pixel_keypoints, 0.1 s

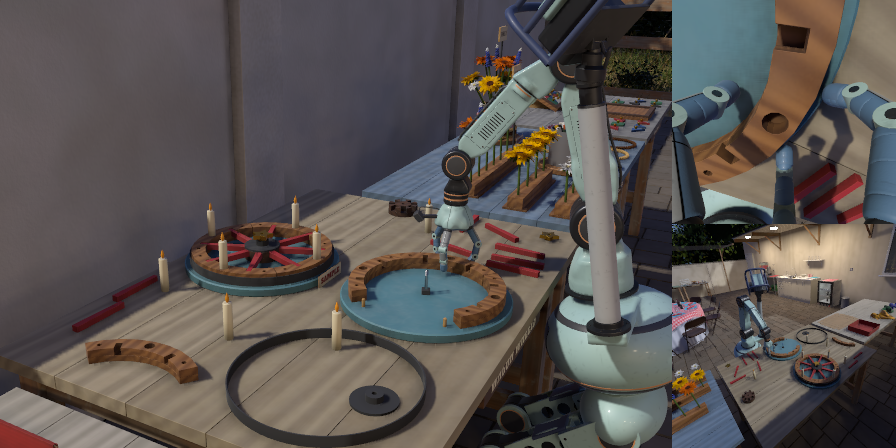R 290 91 1839, -2 95 30, 49 -25 84, 77, tips 0 -50 147, 38 23 146, -39 23 146. Base. Camera 753, 1 -94 -34

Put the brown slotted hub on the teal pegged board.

R617472497604552489622530505t500488500i515509500m484509500 B500500500
